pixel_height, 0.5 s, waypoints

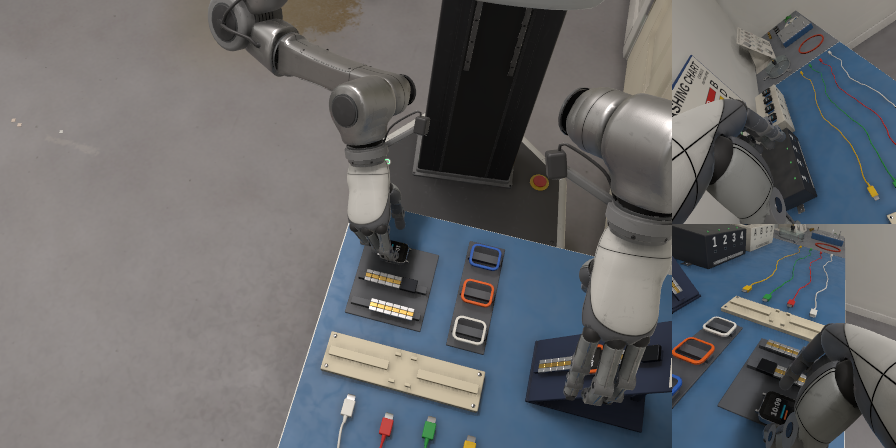R 85 1109 578, 36 93 -10, -27 1 -96, 25, tips 14 21 134, 17 78 135, 7 47 79, -11 43 71. L 253 784 292, 0 100 0, 17 0 99, 104, tips 9 10 133, 25 -112 135, 6 -113 135, -11 -113 131. Camera 1155, -1 88 48, 100 1 0

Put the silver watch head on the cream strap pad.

R392245035500500500503t500499500i500504500m500500501r500500500 L581334371500500500500
